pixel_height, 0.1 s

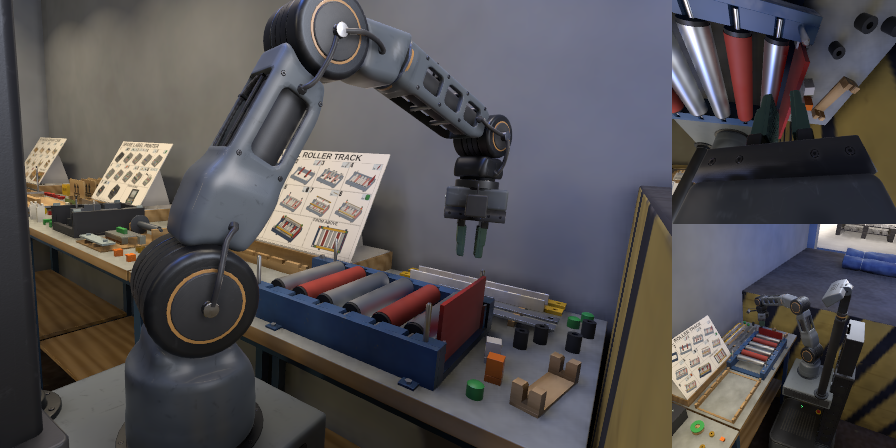R 237 140 656, -2 100 -6, 97 1 -26, 18. Base. Camera 299, 1 17 99, 100 -6 0

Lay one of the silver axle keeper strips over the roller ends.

R467242158503455499500 B500500500
